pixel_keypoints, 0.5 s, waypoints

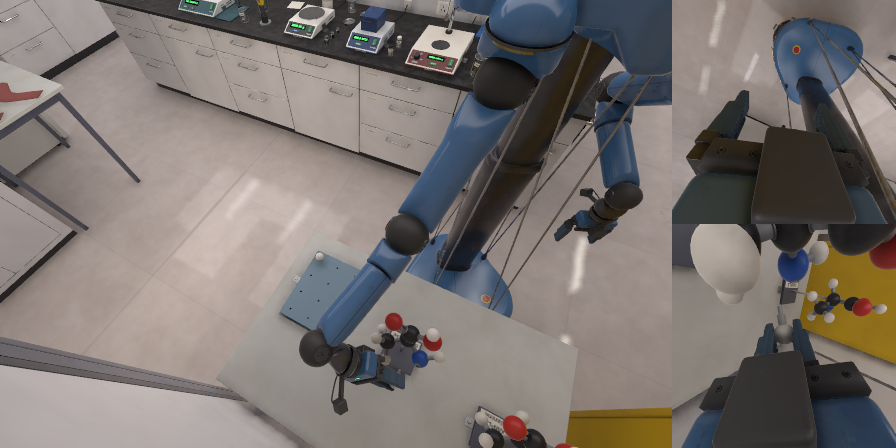R 139 375 730, 81 49 32, 56 -47 -68, 25. L 796 44 1025, 6 53 84, -99 -7 12, 94. Base. Camera 1002, -6 -53 -84

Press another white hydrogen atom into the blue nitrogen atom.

R535716497572735490578734512 L759489500 B500500500
